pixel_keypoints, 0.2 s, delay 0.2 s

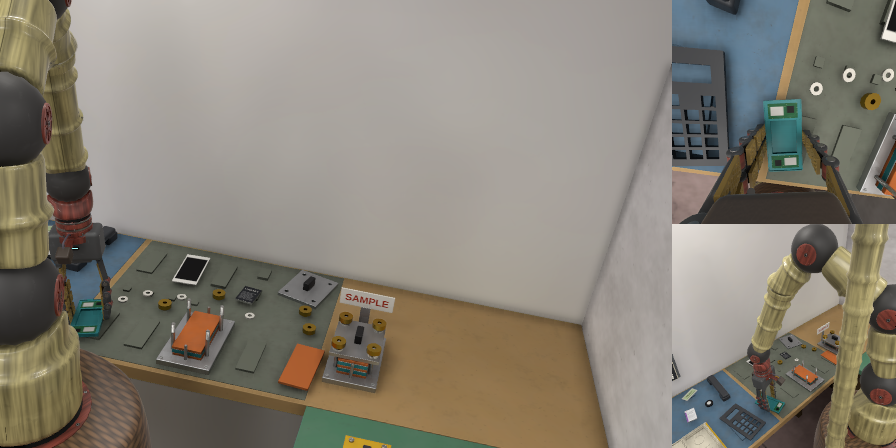R -487 167 1402, -2 89 45, 99 -3 11, 57. Base. Camera 883, 12 -88 -47

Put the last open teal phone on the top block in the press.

R245542498234624498272621498 B500500500
